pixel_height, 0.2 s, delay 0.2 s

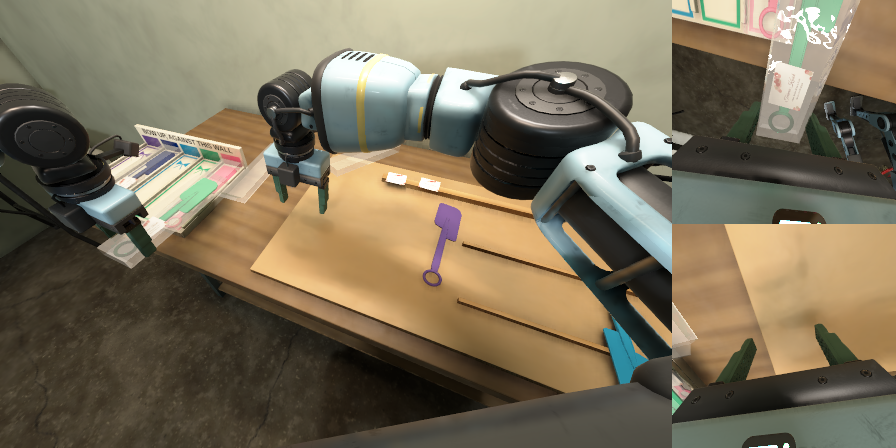R -71 365 383, 0 100 0, 93 0 -36, 83. L -355 341 258, -13 99 -1, 92 11 -37, 62. Base. Head -8 49. Camera 437, 0 75 66, 100 0 0

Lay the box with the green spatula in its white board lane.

L123223082501498492497 B500500500
